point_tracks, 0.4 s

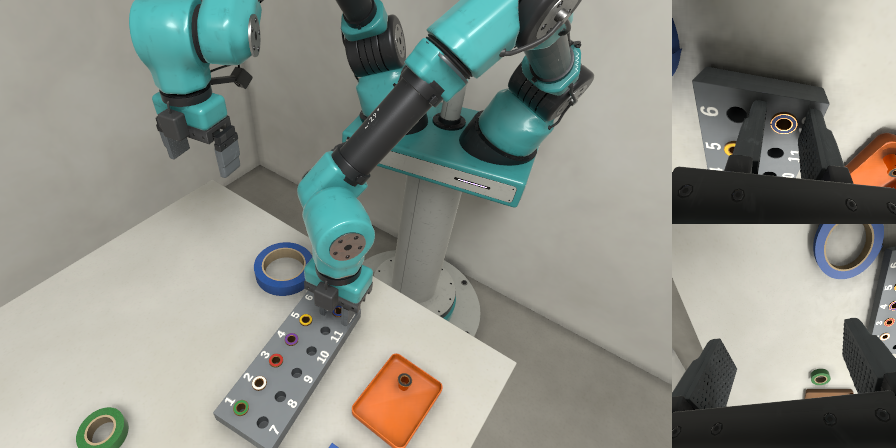R -210 -108 673, 0 72 69, 88 33 -34, 94. L 4 140 710, 0 72 69, 87 34 -36, 31. Camera 632, 0 -72 -69
0: (183.4, 83.0, 0.589)
1: (175.1, 145.5, 0.692)
2: (230.9, 165.0, 0.653)
10: (337.5, 259.5, 0.627)
11: (350.8, 313.3, 0.701)
12: (324.2, 300.8, 0.719)

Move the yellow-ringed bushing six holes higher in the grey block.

10: (331.4, 257.0, 0.618)
11: (345.4, 311.7, 0.692)
12: (318.7, 299.1, 0.710)
